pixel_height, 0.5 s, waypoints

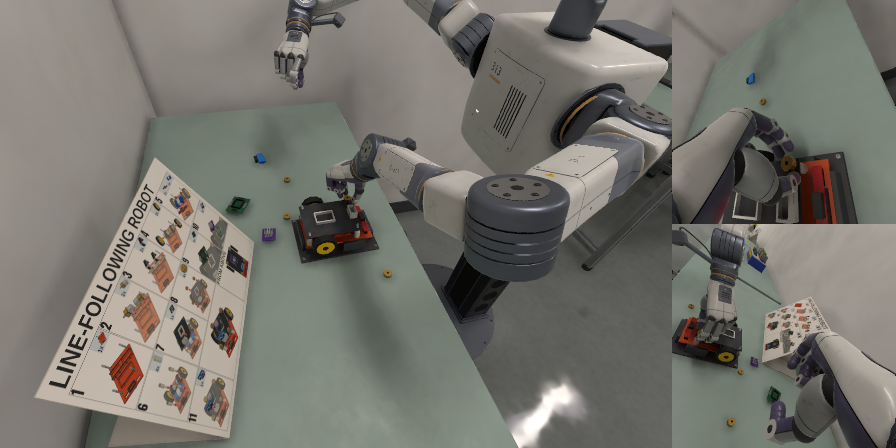R -83 400 838, -4 94 -34, -12 -34 -93, 27, tips 17 18 106, 16 76 107, 6 44 74, -10 40 66, -22 39 59. L 54 572 625, 0 100 -1, 60 -1 -80, 25, tips 15 -27 124, 24 -67 125, 7 -67 125, -10 -41 66, -21 -40 59. Base. Camera 657, 3 73 68, 100 -4 0

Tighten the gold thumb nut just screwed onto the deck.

R296089257500500500501t500500500i500500500m500500500r500500500l501500500 L346195087500386500501t500501500i500500500r500500500l499500500 B500500500
